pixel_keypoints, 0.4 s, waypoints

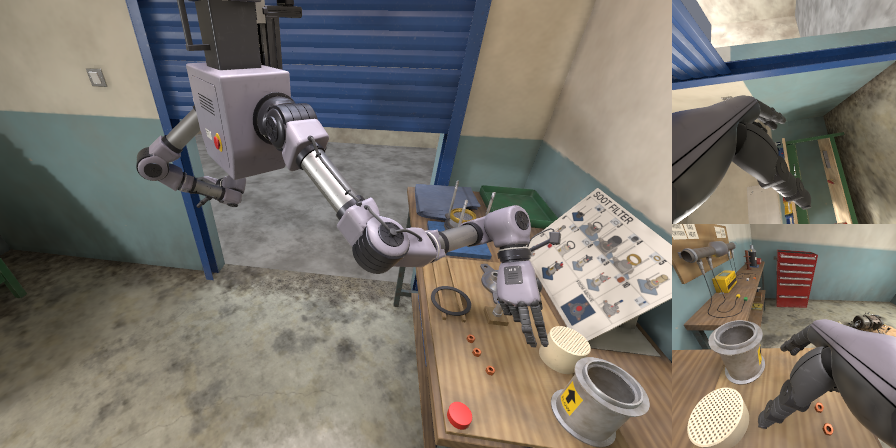R 439 214 669, 43 86 26, -49 47 -74, 93, tips 15 -8 124, 25 98 127, 5 102 125, -11 40 66, -27 38 59. L -612 -118 1367, -83 55 3, 39 63 -67, 96, tips 15 12 123, 26 -105 124, 5 -106 125, -16 -106 122, -40 -102 103. Base. Camera 1543, 1 -84 -54

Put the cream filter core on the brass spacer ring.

R685578499701617502700676495t500501500i500504498m500500500r500500500l500500500 L384437500363471500361448500t500500500 B493432562
